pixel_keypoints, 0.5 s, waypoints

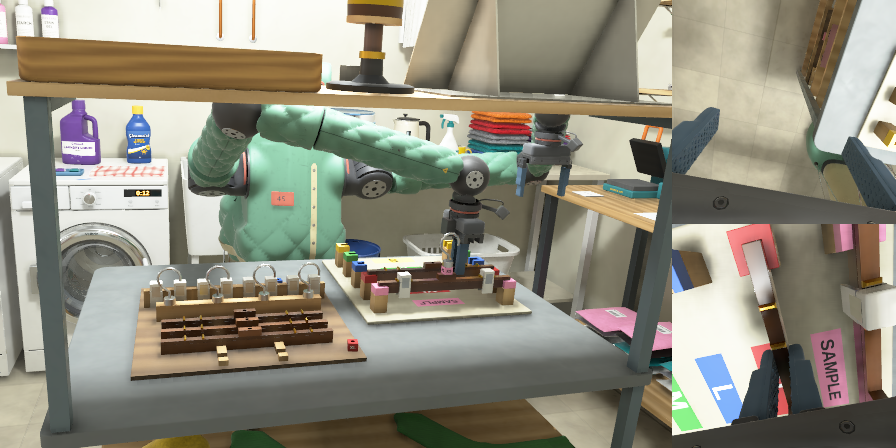R 272 97 1337, -6 96 27, 26 27 -93, 11. L 525 -83 1535, -5 96 26, -97 2 -26, 110. Base. Camera 500, 5 -96 -26

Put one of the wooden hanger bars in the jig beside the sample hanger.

R626487500615559508625571491 L709381500 B500500500
